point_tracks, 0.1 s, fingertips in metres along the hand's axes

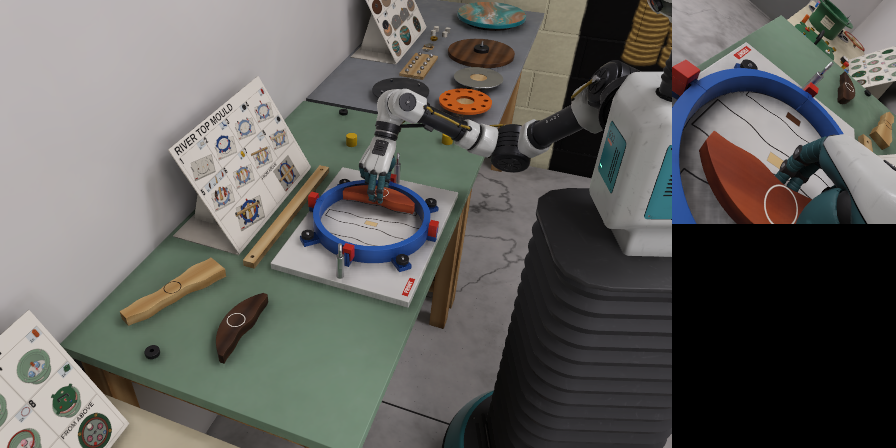R 117 -82 1565, 0 79 61, -41 56 -72, 44, tips 15 18 124, 23 76 125, 6 76 125, -10 43 56, -22 42 51. Base. Camera 970, -1 -79 -61
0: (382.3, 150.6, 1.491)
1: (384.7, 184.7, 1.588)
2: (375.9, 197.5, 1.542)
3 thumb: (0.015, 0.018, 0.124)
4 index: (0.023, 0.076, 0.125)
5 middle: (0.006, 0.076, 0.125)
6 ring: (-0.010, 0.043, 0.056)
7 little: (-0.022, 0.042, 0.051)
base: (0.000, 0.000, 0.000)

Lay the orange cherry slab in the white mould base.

0: (382.2, 155.3, 1.499)
1: (383.6, 190.4, 1.589)
2: (376.8, 200.3, 1.554)
3 thumb: (0.017, 0.044, 0.118)
4 index: (0.022, 0.063, 0.123)
5 middle: (0.006, 0.063, 0.122)
6 ring: (-0.010, 0.042, 0.056)
7 little: (-0.021, 0.041, 0.052)
